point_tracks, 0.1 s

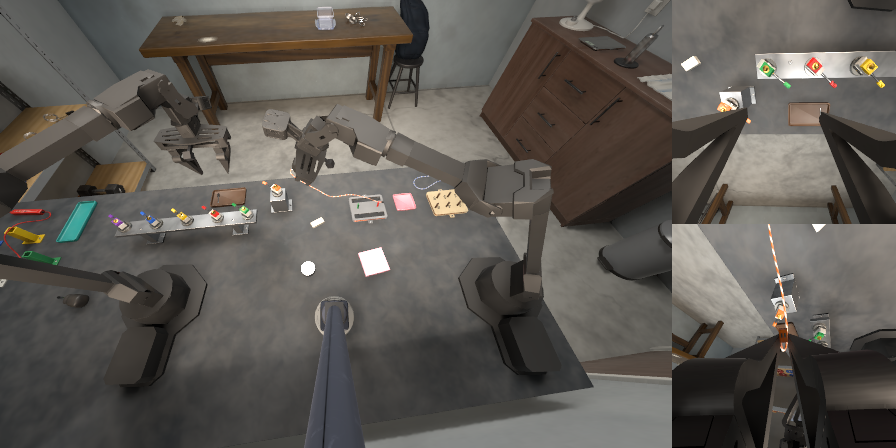R -100 -141 574, -50 21 84, -17 93 -33, 6. L -313 -141 573, 3 52 85, -100 5 0, 66. Camera 653, 0 -51 -86
0: (316.1, 144.3, 0.473)
1: (297.1, 163.8, 0.578)
2: (294.8, 172.5, 0.569)
10: (184.4, 126.0, 0.471)
11: (195.8, 168.8, 0.573)
12: (229.4, 167.0, 0.573)

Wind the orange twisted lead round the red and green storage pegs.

0: (311.2, 162.4, 0.462)
1: (298.1, 185.2, 0.570)
2: (296.0, 192.3, 0.561)
10: (184.6, 125.9, 0.471)
11: (195.9, 168.7, 0.573)
12: (229.5, 166.9, 0.573)
